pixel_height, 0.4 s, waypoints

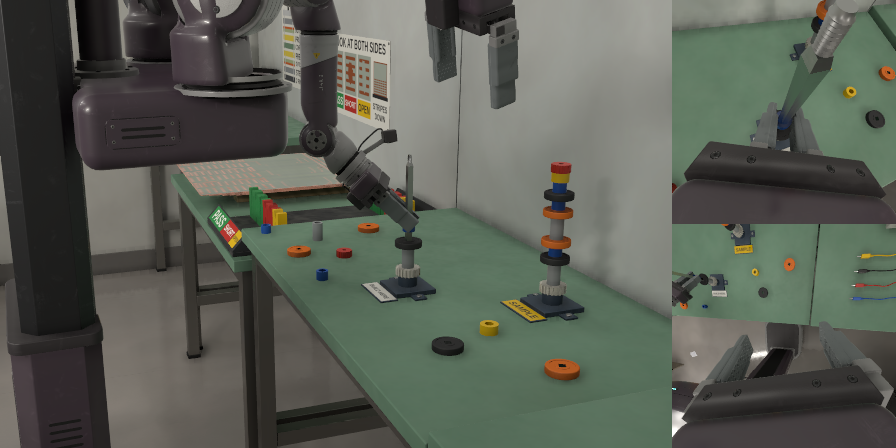R 155 105 964, 13 95 30, 51 19 -84, 94. L 131 410 1468, 73 68 -9, -12 1 -99, 22. Base. Camera 543, 0 27 96, 100 1 0

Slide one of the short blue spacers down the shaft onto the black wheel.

R472081438500500500500 L408229115500500500479 B500500500
